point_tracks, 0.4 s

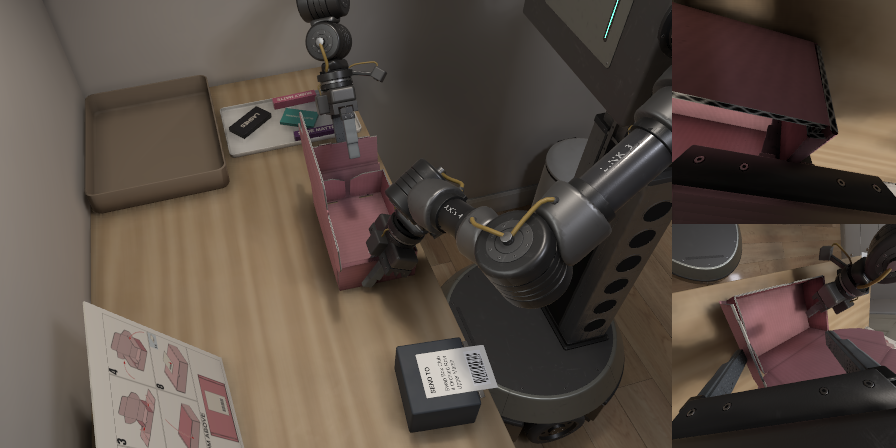R 24 -146 1201, 18 96 21, 16 18 -97, 110. L 61 102 1163, -44 67 60, 24 73 -64, 9. Camera 1770, -3 -65 -76
0: (336.3, 87.6, 1.176)
1: (341.4, 147.1, 1.264)
2: (353.4, 151.1, 1.137)
10: (398.6, 235.4, 1.091)
11: (369.0, 282.6, 1.154)
12: (364.9, 270.4, 1.173)

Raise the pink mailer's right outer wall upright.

0: (343.8, 112.7, 1.148)
1: (347.9, 170.5, 1.239)
2: (361.2, 179.5, 1.114)
10: (399.0, 236.3, 1.095)
11: (368.6, 283.1, 1.157)
12: (364.6, 271.2, 1.175)
